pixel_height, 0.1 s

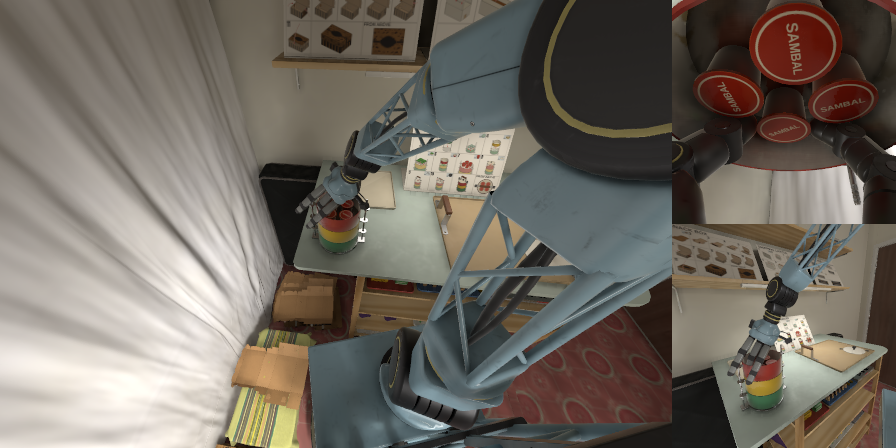R -13 528 578, -30 89 35, -76 0 -65, 46, tips 0 -36 176, 30 119 160, 0 33 178, -30 119 161. Base. Camera 697, 0 74 67, 100 0 0

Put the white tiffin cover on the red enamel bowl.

R331201171500500500501t500499500i500500500m500501500r500501499 B500500500
